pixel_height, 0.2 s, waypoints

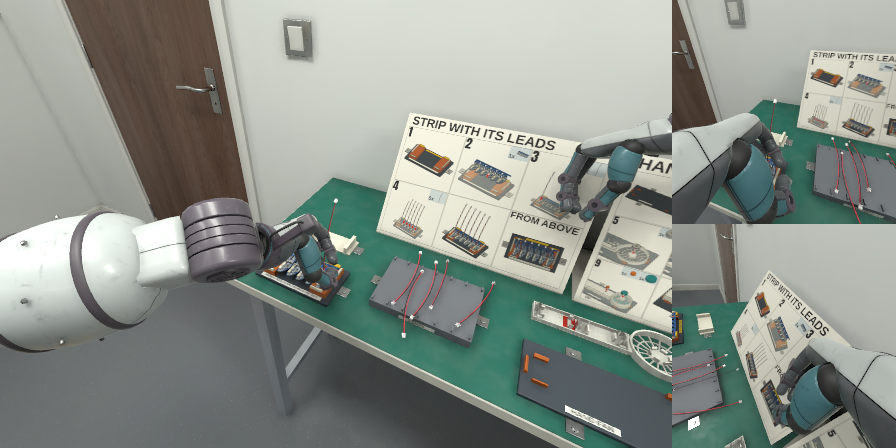R 439 333 482, -22 95 -22, -22 17 96, 14, tips 21 40 153, 30 75 154, 6 75 154. L -4 427 415, 54 84 3, 5 0 -100, 4, tips 24 -41 133, 27 -75 135, 9 -55 93. Base. Camera 531, 0 61 79, 100 0 0

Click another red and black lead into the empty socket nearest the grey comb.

R578206197500500500499t500500500i500501500m500500500 L361274100497484515500t500500500i500500500m500500499 B500500500
